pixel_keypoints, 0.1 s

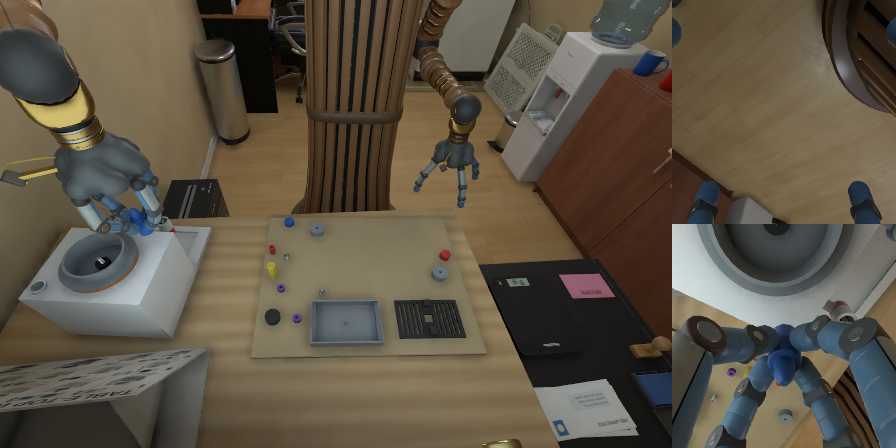R -377 -9 600, -3 65 76, 32 -72 62, 21, tips 0 -20 178, 20 0 178, 0 21 178, -20 0 179. L 394 -150 1121, 7 64 76, -97 21 -9, 195, tips 0 110 179, 110 0 179, 0 -110 179, -110 0 179. Base. Camera 1492, 4 -65 -76

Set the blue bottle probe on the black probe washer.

R229424444266507460275491447t500519489i472500482m500472482r529500481 L616395500 B500500500
